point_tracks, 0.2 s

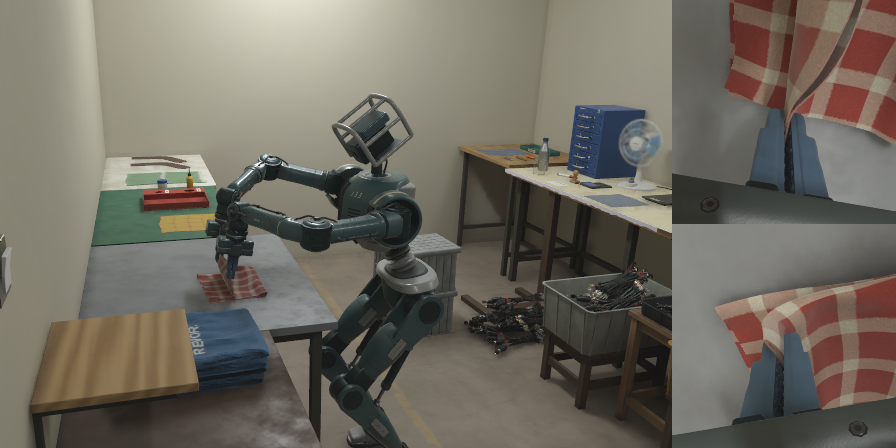R -401 109 2210, -17 96 24, 94 9 34, 3. L -335 161 2039, -17 96 23, 94 9 33, 3. Base. Camera 1639, 2 -96 -29
0: (223.1, 221.4, 2.181)
1: (215.2, 254.4, 2.206)
2: (221.9, 254.9, 2.214)
10: (234.9, 237.7, 2.011)
11: (233.2, 273.9, 2.042)
12: (226.1, 273.4, 2.035)
base: (0.000, 0.000, 0.000)

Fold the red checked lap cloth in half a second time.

0: (220.4, 222.6, 2.180)
1: (213.5, 255.8, 2.206)
2: (219.8, 256.1, 2.214)
10: (231.8, 239.2, 2.010)
11: (231.1, 275.3, 2.042)
12: (224.7, 275.1, 2.036)
